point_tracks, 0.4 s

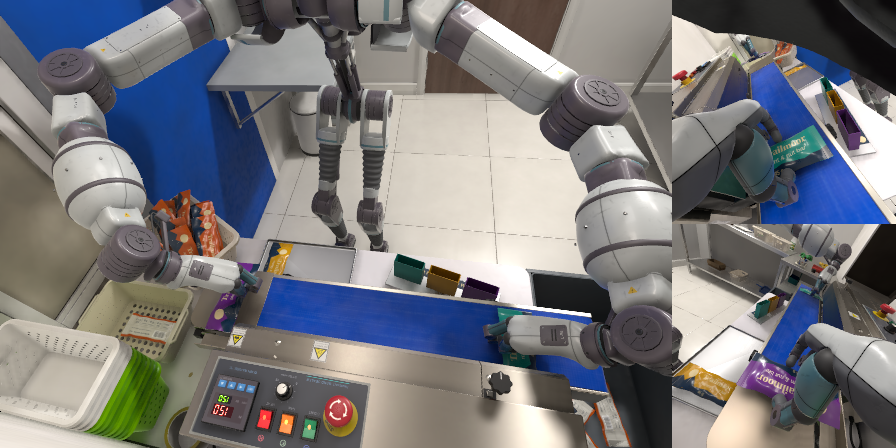R -230 148 841, 14 46 88, 97 10 -21, 34, tips 23 20 141, 24 92 138, 9 56 79. L 366 242 725, 13 49 86, 98 9 -20, 33, tips 24 -21 138, 24 -95 139, 9 -54 85. Base. Camera 916, -12 -61 -79
0: (213.5, 268.8, 0.736)
1: (225.7, 285.2, 0.847)
2: (246.7, 288.3, 0.836)
3: (0.023, 0.020, 0.141)
4: (0.024, 0.092, 0.138)
5: (0.009, 0.056, 0.079)
10: (538.3, 329.4, 0.622)
11: (531.4, 345.9, 0.720)
12: (503.1, 341.7, 0.731)
13: (0.024, -0.021, 0.138)
14: (0.024, -0.095, 0.139)
15: (0.009, -0.054, 0.085)
base: (0.000, 0.000, 0.000)

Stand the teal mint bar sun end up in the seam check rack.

0: (213.6, 268.8, 0.736)
1: (228.8, 285.6, 0.846)
2: (243.7, 287.8, 0.838)
3: (0.024, 0.030, 0.139)
4: (0.025, 0.085, 0.136)
5: (0.009, 0.056, 0.078)
10: (538.7, 314.8, 0.627)
11: (527.7, 331.8, 0.727)
12: (507.4, 328.6, 0.735)
13: (0.024, -0.031, 0.136)
14: (0.025, -0.086, 0.137)
15: (0.009, -0.055, 0.080)
